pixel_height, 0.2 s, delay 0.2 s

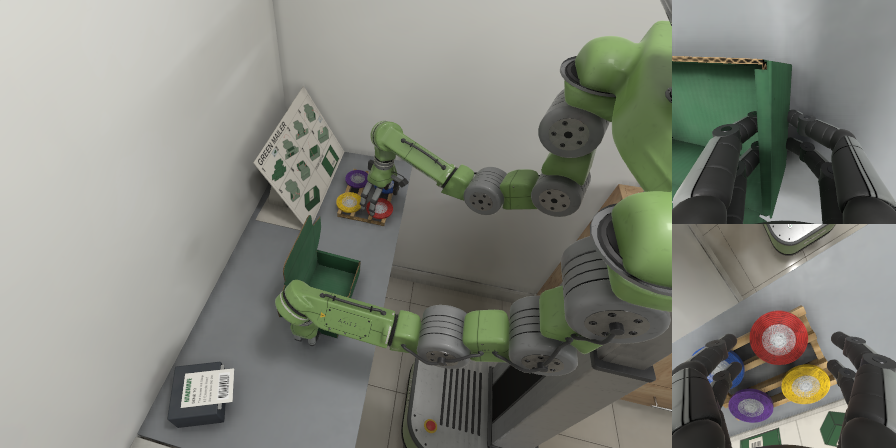R 134 940 896, 0 100 -1, -66 -1 -75, 106, tips 19 -61 147, 18 61 147, -18 61 147, -18 -61 147. L -72 999 475, 6 97 23, -29 24 -93, 4, tips 18 9 146, 18 -11 146, -18 -11 147, -18 9 145. Base. Camera 1016, -1 77 64, 100 1 0

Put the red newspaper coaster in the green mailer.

R380201052501500500501t500500500i500500500m500500500r500500500 L312327015500500500496t500489496i500518491m500521491r500480490 B500500500
